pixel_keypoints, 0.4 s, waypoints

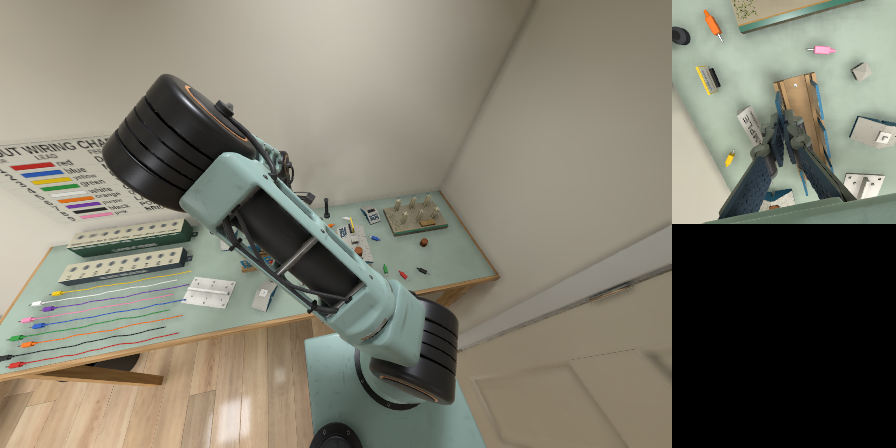R -157 25 774, -1 61 79, 20 77 -60, 3. Base. Head -11 52. Camera 740, 0 -62 -79

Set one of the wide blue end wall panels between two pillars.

R463434407467475415468479423 B500500500
